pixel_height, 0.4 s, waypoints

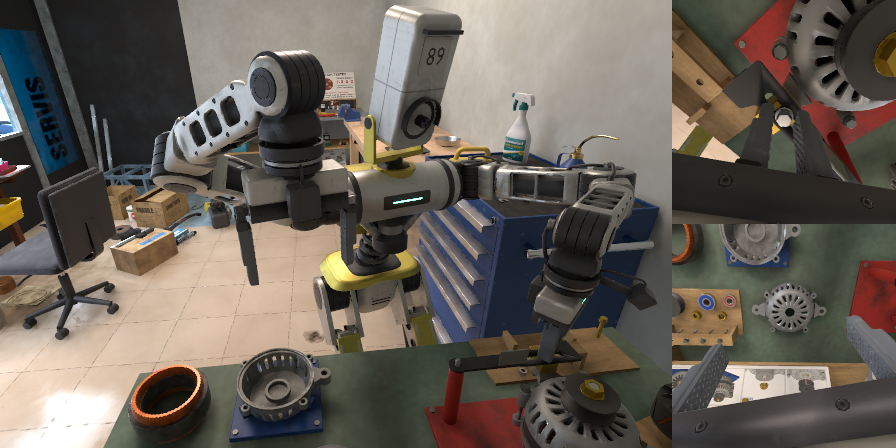R -50 235 391, 0 100 0, 94 0 34, 110. L 330 440 448, 0 100 0, -72 0 -70, 20. Base. Camera 594, -1 42 91, 100 3 0

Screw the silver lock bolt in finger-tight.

R301262359 L548347154500422500480 B500500500
